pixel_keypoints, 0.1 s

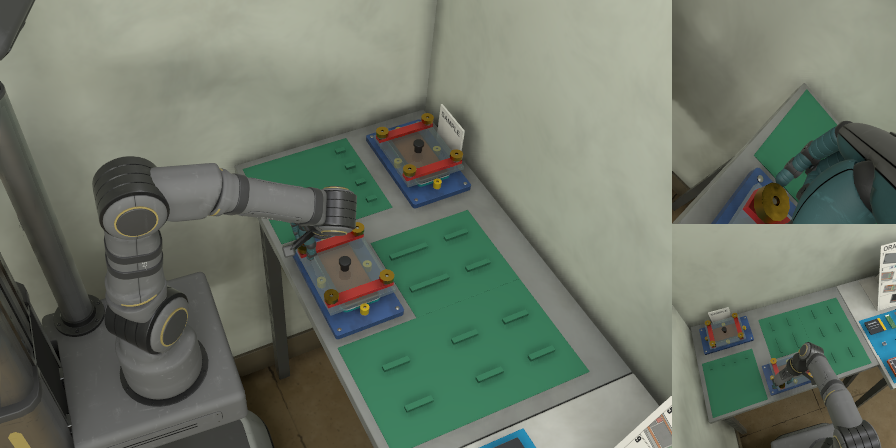R -56 38 1388, 1 66 75, -42 -67 60, 22, tips 12 15 104, 13 64 105, 5 36 62. Base. Camera 1923, 0 -66 -75

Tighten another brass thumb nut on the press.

R465461500471542501464520499t501504501i500495500m500500500 B500500500
